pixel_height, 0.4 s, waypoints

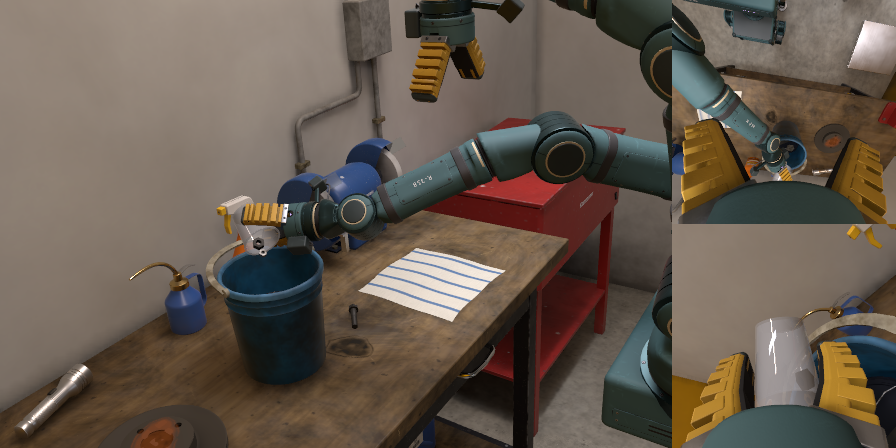R -193 485 1084, -95 12 28, 26 79 56, 60. L 131 222 890, 0 100 0, -62 0 -79, 87. Camera 758, -4 41 91, 99 11 0

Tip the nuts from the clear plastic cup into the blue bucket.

R257228273519498499486 L449088536500500500501
